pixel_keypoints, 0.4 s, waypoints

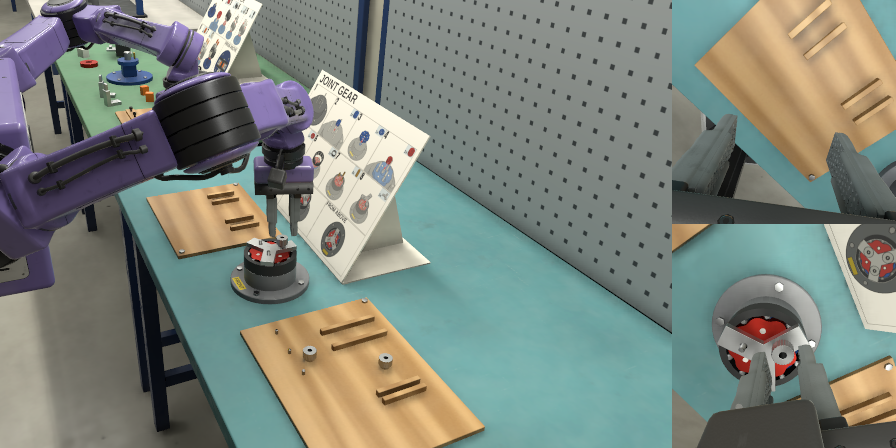R -91 5 1085, -5 87 49, 99 -3 15, 26. L -295 -138 1248, -6 87 48, 92 23 -32, 76. Base. Camera 1490, 6 -87 -48

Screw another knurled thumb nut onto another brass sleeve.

R452412458440517451462505471 L347307500 B500500500
